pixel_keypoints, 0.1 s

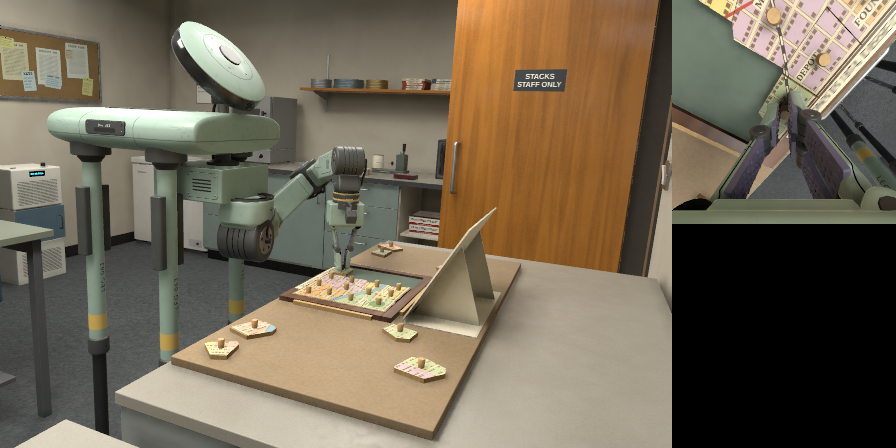R 16 92 1318, -5 98 20, -99 -1 -17, 8. Base. Camera 403, 4 -98 -20

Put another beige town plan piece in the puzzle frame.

R507485500509556500501556501
